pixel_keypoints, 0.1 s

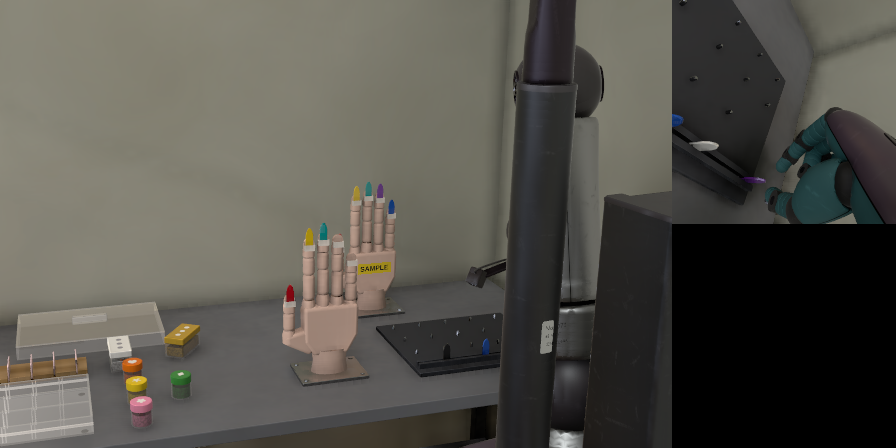R 346 162 1504, 43 85 32, -18 -27 95, 7, tips 15 31 124, 15 63 126, 6 43 74, -10 40 66, -21 40 59. Camera 616, 1 -96 -27

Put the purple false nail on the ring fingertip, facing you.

R678560501706652502701644499t500500500i500500500m500500500r500500500l500500500
